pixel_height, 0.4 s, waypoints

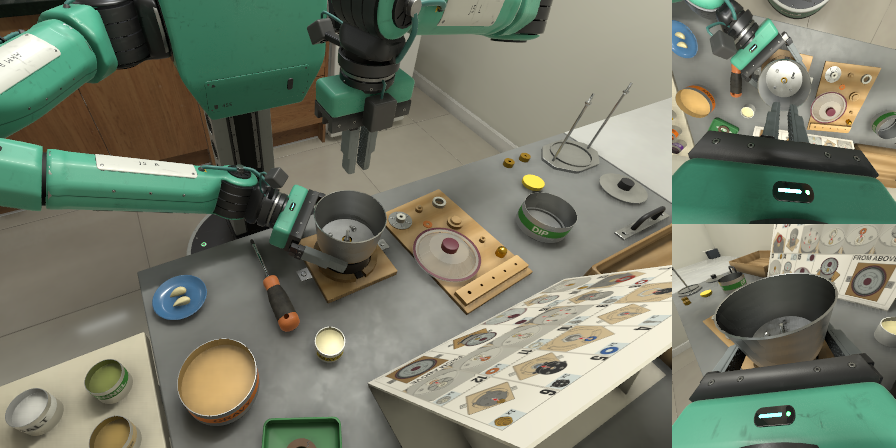R 47 492 415, 94 26 -23, -23 0 -97, 105. L 47 323 415, 0 100 0, 88 0 47, 13. Base. Camera 550, 4 74 67, 100 -6 0

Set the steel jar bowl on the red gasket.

R346239056500500500494 L355160227 B500500500
